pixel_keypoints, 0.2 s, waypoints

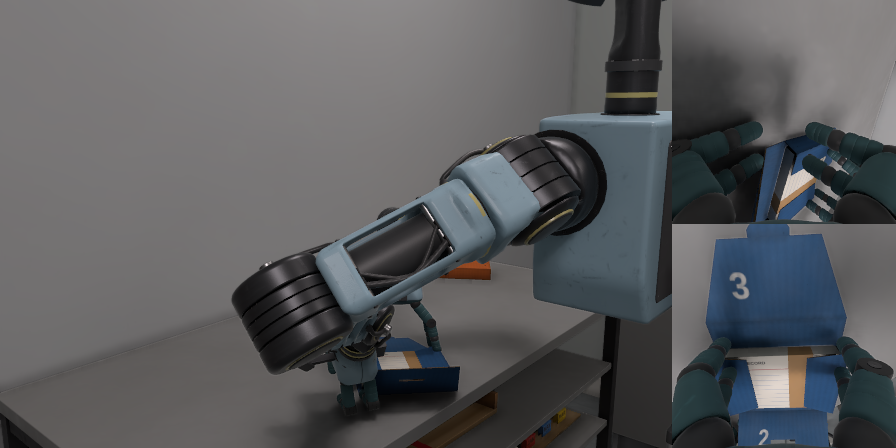R 119 223 1217, 2 100 8, 100 -2 4, 110, tips 19 -63 131, 19 63 131, -19 66 130, -19 -63 131. L 18 267 1082, -9 64 76, -27 -75 60, 36, tips 19 26 110, 19 -26 111, -19 -28 112, -19 26 111. Base. Camera 496, -1 -98 -20

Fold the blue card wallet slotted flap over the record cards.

R562589500530685501596681501t500500500i500500500m500490503r500507502 L518680508502720501514759504t500500500i500500500m500500499r500500500 B500500500
